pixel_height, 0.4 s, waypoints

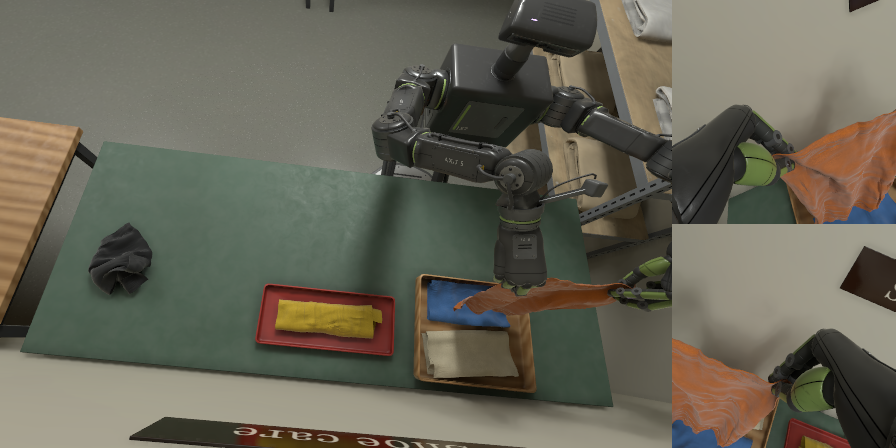R 391 576 98, 31 92 -22, -11 -20 -97, 0, tips 15 41 124, 25 49 125, 6 45 125, -10 43 56, -22 42 51. L 595 582 82, -37 91 -16, 11 22 97, 0, tips 14 -43 124, 24 -48 125, 6 -50 126, -10 -43 56, -22 -42 51. Base. Camera 1005, 8 94 33, 100 -8 0

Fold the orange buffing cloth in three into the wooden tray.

R511286409502500500500t506539477i493480490m497484488r500500500l501499501 L609295405502500499500t507460476i493519491m498520487r500500500l501501501 B500500500
